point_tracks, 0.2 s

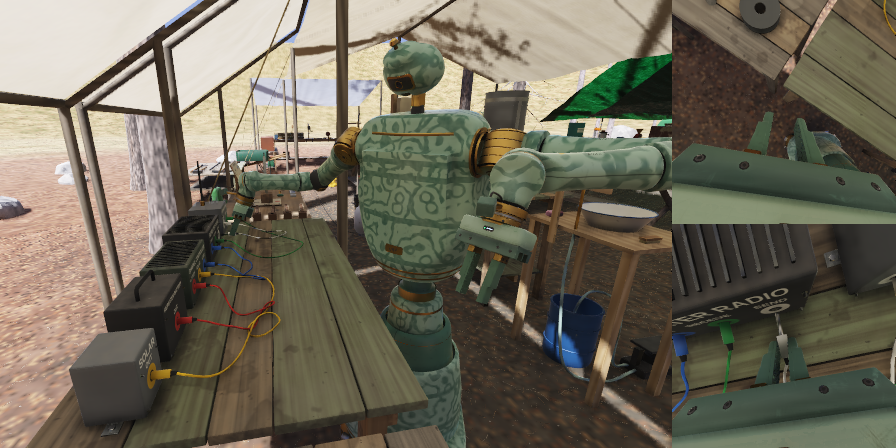R -400 30 1284, -38 91 19, -16 -27 95, 13. L 232 114 561, -33 94 6, -52 -24 82, 31. Base. Camera 447, -1 -96 -29
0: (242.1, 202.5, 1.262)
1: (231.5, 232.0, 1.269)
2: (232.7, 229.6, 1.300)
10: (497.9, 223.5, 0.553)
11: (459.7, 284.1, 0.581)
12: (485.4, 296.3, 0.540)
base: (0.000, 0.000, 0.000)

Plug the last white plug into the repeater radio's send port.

0: (241.1, 202.5, 1.262)
1: (230.8, 231.6, 1.275)
2: (231.6, 230.2, 1.294)
10: (498.1, 223.4, 0.553)
11: (459.8, 284.1, 0.581)
12: (485.5, 296.2, 0.540)
